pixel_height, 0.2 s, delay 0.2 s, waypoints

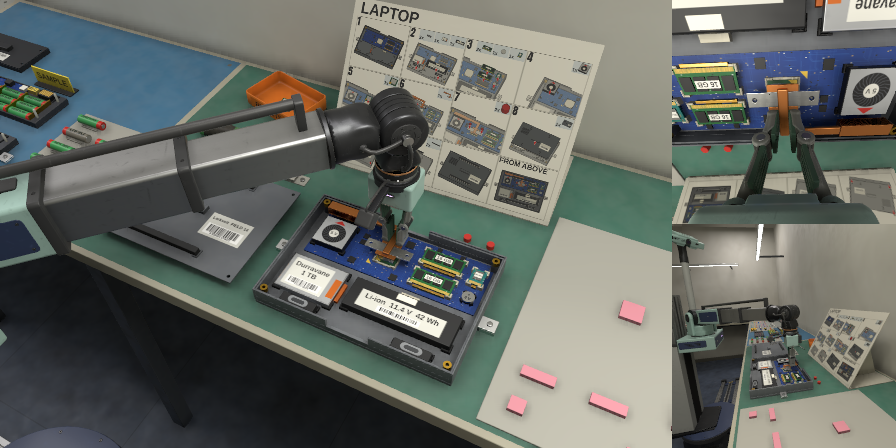R 52 778 683, 0 100 0, -88 0 48, 11. Base. Camera 820, -4 74 67, 100 6 0

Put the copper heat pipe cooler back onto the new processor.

R394236033501500501490 B500499500
